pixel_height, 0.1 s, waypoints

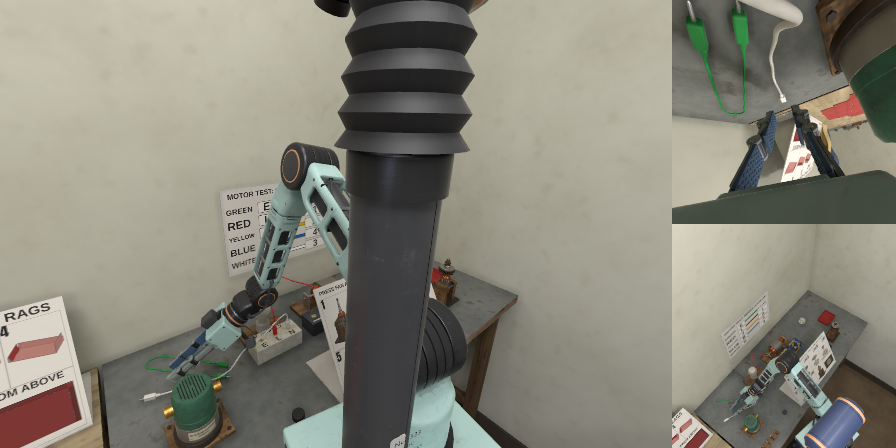R -383 594 582, -72 64 -26, 34 0 -94, 29. Base. Camera 671, 1 34 94, 100 -2 0

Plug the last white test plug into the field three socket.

R176368071500500501500 B500500500
